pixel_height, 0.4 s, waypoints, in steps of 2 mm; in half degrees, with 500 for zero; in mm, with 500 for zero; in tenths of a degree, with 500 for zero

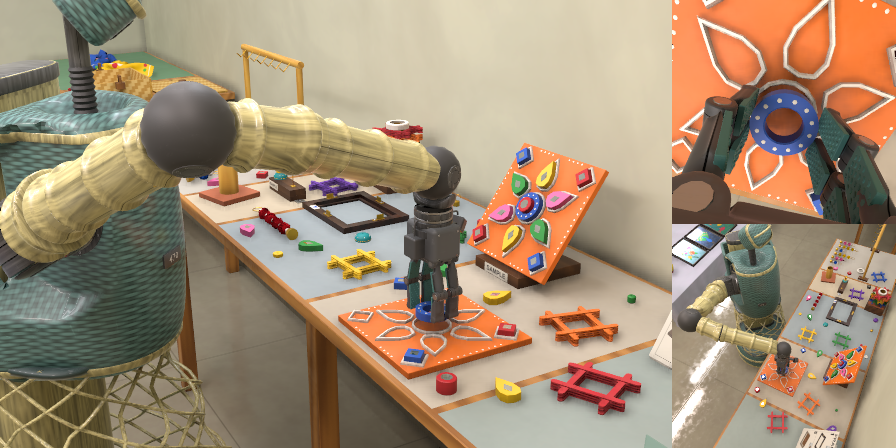R 145 632 1356, 0 100 0, 51 0 -86, 55. Base. Camera 1487, -1 34 94, 100 3 0

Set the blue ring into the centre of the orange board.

R431312418500499500495 B500500500
